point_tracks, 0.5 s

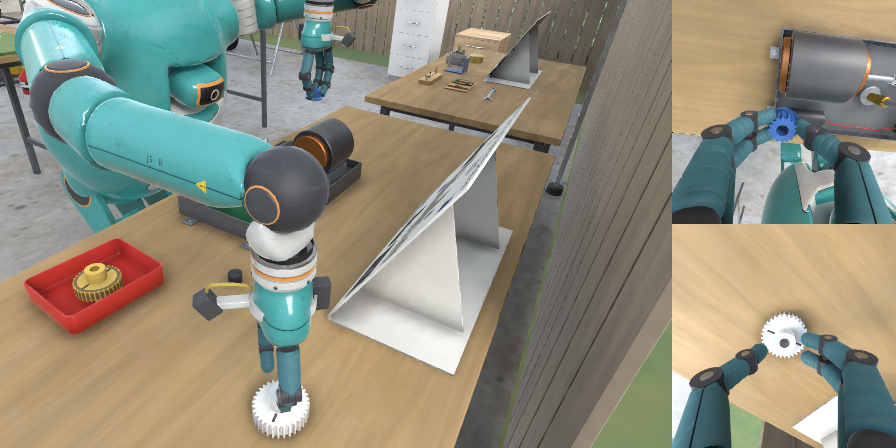R -61 170 497, -8 85 52, -25 -53 81, 36, tips 0 -27 146, 12 26 147, -12 27 147. L -48 -299 1006, -7 84 53, -43 45 -78, 20, tips 0 19 145, 12 -16 146, -12 -19 146. Base. Camera 1272, 7 -84 -53
0: (282.1, 293.9, 0.434)
1: (284.3, 398.8, 0.474)
2: (276.3, 357.6, 0.520)
3: (0.000, -0.027, 0.146)
4: (0.012, 0.026, 0.147)
5: (-0.012, 0.027, 0.147)
10: (316.5, 31.7, 0.942)
11: (309.4, 91.2, 0.991)
12: (317.8, 87.2, 1.022)
13: (0.000, 0.019, 0.145)
14: (0.012, -0.016, 0.146)
15: (-0.012, -0.019, 0.146)
base: (0.000, 0.000, 0.000)

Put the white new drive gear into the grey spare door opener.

0: (281.9, 310.6, 0.445)
1: (282.7, 404.9, 0.492)
2: (277.5, 376.0, 0.524)
3: (0.000, -0.018, 0.146)
4: (0.012, 0.017, 0.147)
5: (-0.012, 0.017, 0.147)
10: (316.3, 31.7, 0.942)
11: (310.8, 90.4, 0.996)
12: (316.1, 87.9, 1.016)
13: (0.000, 0.003, 0.139)
14: (0.012, -0.004, 0.141)
15: (-0.012, -0.001, 0.139)
